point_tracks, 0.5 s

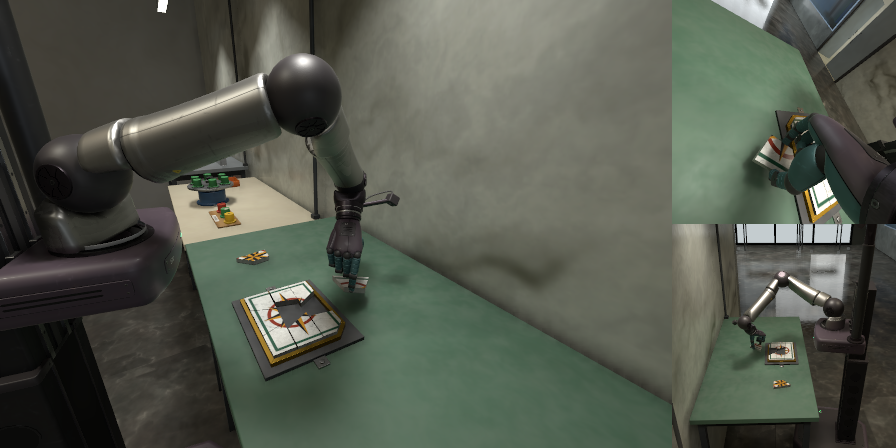R 38 128 702, 0 94 34, -11 34 -93, 27, tips 15 18 124, 15 75 125, 6 45 62, -10 43 56, -22 42 51. Base. Camera 425, 0 -94 -35
0: (352.3, 230.1, 0.661)
1: (352.1, 273.9, 0.724)
2: (350.8, 284.4, 0.680)
3: (0.015, 0.018, 0.124)
4: (0.015, 0.075, 0.125)
5: (0.006, 0.045, 0.062)
6: (-0.010, 0.043, 0.056)
7: (-0.022, 0.042, 0.051)
base: (0.000, 0.000, 0.000)

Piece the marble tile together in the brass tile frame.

0: (324.9, 235.6, 0.633)
1: (329.8, 283.4, 0.685)
2: (319.5, 288.8, 0.664)
3: (0.017, 0.040, 0.119)
4: (0.018, 0.054, 0.120)
5: (0.006, 0.044, 0.063)
7: (-0.022, 0.042, 0.050)
